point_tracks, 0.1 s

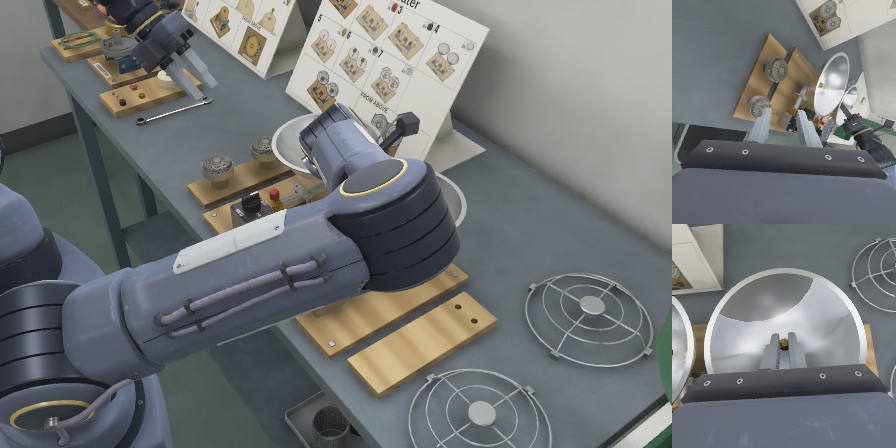R 101 -15 1049, 46 41 79, 59 52 -62, 11. L -230 -233 1196, 62 73 29, 67 -29 -68, 35. Base. Camera 765, -1 -76 -65
0: (368.3, 176.0, 0.955)
1: (395.6, 207.9, 1.059)
2: (409.1, 218.6, 1.039)
10: (152.1, 29.9, 1.162)
11: (209.5, 79.9, 1.177)
12: (192.1, 93.7, 1.215)
base: (0.000, 0.000, 0.000)

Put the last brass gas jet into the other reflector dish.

0: (368.3, 176.1, 0.955)
1: (392.3, 205.7, 1.064)
2: (412.1, 221.7, 1.035)
10: (152.1, 29.9, 1.162)
11: (209.5, 79.9, 1.178)
12: (192.1, 93.7, 1.215)
